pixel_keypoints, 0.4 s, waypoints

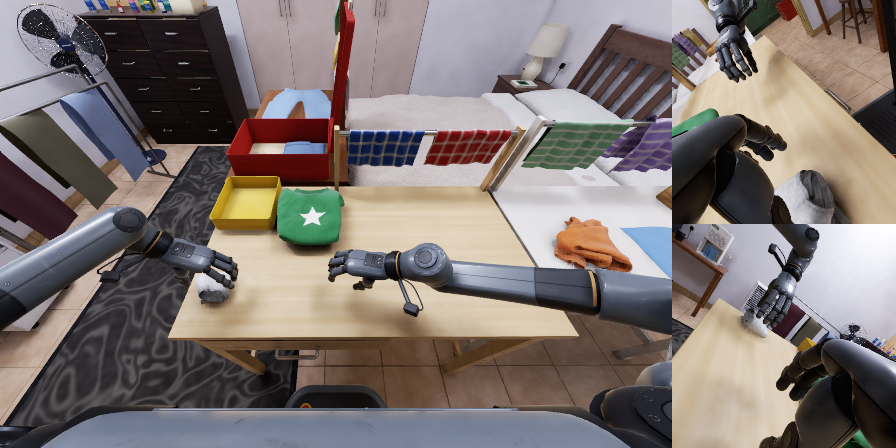R 25 147 594, -35 52 78, -88 -46 -9, 49, tips 16 14 123, 27 80 125, 6 80 125, -16 80 121. L -329 150 595, 0 69 73, -100 3 -3, 96, tips 17 11 123, 29 -104 124, 6 -105 125, -18 -105 121. Base. Head 0 50. Camera 1400, 0 -64 -77

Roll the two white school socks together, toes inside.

R530556500521593501496573499t500501500i500500500m500500500r500500500 L361562575361599565400596564t500501500i500499500m500499500r500499500 B500500500
